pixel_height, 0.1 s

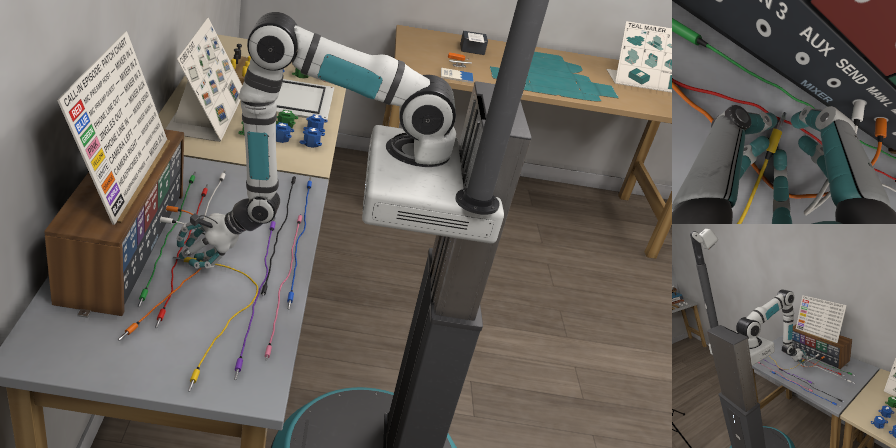R -222 1135 1527, -70 71 10, 36 22 91, 42, tips 0 -27 146, 26 -8 146, 16 22 146, -23 23 148, -26 -8 146. Camera 1169, 7 55 83, 99 -13 0

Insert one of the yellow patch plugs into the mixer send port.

R189252028500499500499t500500500i500500500m500500500r503499499l501500500
